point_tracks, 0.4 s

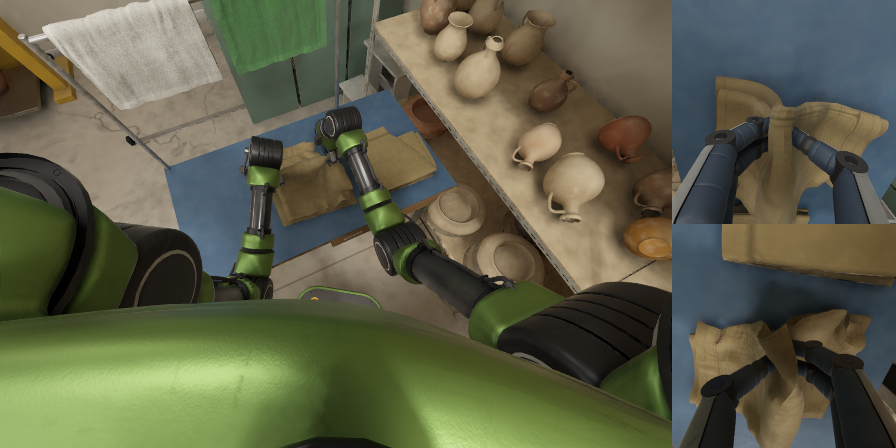R -25 -230 867, 0 35 94, 60 75 -28, 4, tips 0 -10 142, 12 11 145, -12 11 144. L -201 -150 836, 0 35 94, -44 -84 32, 4, tips 0 11 142, 12 -10 144, -12 -11 145. Base. Camera 1639, 0 -35 -94
0: (326.9, 132.5, 0.754)
1: (325.9, 154.2, 0.870)
2: (330.0, 158.8, 0.863)
3: (0.000, -0.010, 0.142)
4: (0.012, 0.011, 0.145)
5: (-0.012, 0.011, 0.144)
10: (265.6, 156.5, 0.724)
11: (273.6, 175.3, 0.840)
12: (276.2, 181.0, 0.832)
13: (0.000, 0.011, 0.142)
14: (0.012, -0.010, 0.144)
15: (-0.012, -0.011, 0.145)
base: (0.000, 0.000, 0.000)

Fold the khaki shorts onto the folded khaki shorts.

0: (326.6, 121.0, 0.711)
1: (325.8, 145.8, 0.826)
2: (329.4, 149.8, 0.820)
3: (0.000, 0.008, 0.133)
4: (0.012, -0.004, 0.138)
5: (-0.012, -0.004, 0.138)
10: (261.0, 145.8, 0.679)
11: (270.3, 167.7, 0.795)
12: (272.6, 172.6, 0.788)
13: (0.000, -0.006, 0.134)
14: (0.012, 0.004, 0.138)
15: (-0.012, 0.004, 0.138)
